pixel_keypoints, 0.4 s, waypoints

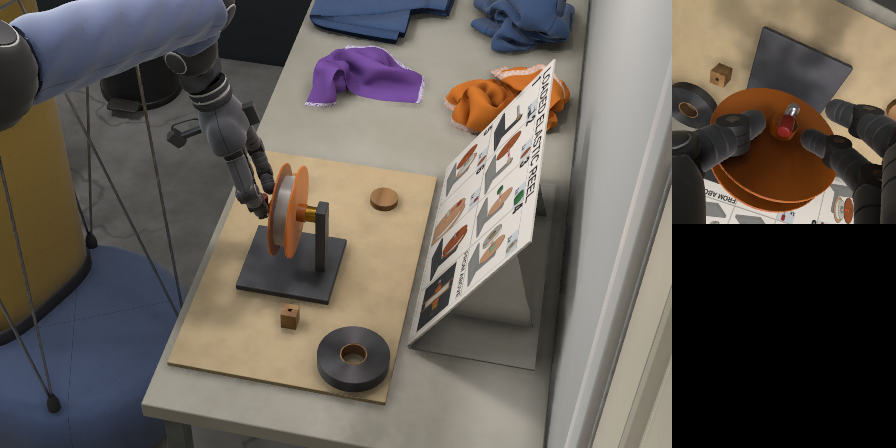R -118 -44 1700, 32 75 58, -9 -58 81, 42, tips 0 -28 176, 15 46 178, -15 27 178. Base. Camera 2097, 1 -72 -70

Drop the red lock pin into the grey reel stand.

R377334490408454483406406497t500481500i500499500m500519500 B500500500
